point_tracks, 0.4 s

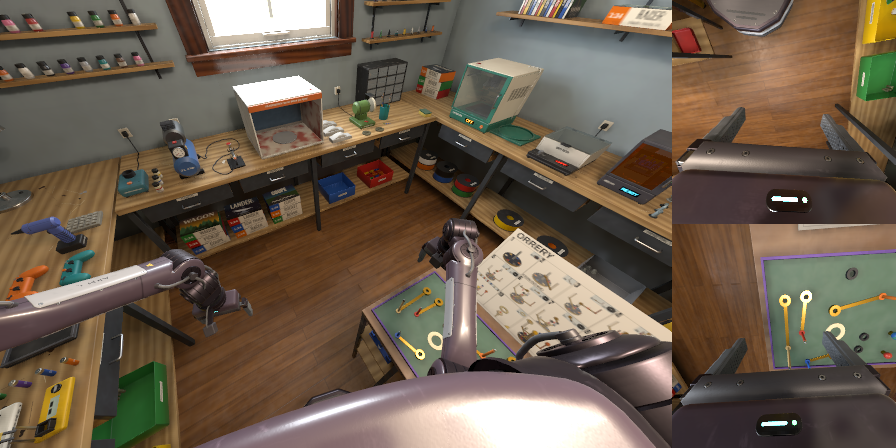R 330 160 751, 0 67 74, 53 63 -57, 110. L -331 290 700, 0 66 75, -97 19 -17, 110. Base. Camera 855, 0 -66 -75
0: (446.5, 250.0, 0.662)
1: (418.9, 256.9, 0.788)
2: (449.2, 286.1, 0.714)
10: (213.4, 300.1, 0.610)
11: (206.8, 321.3, 0.689)
12: (250.4, 310.3, 0.711)
base: (0.000, 0.000, 0.000)

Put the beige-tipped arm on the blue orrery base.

0: (437.4, 264.6, 0.718)
1: (418.0, 273.8, 0.830)
2: (434.6, 291.0, 0.785)
10: (213.4, 300.2, 0.610)
11: (206.7, 321.4, 0.688)
12: (250.4, 310.4, 0.711)
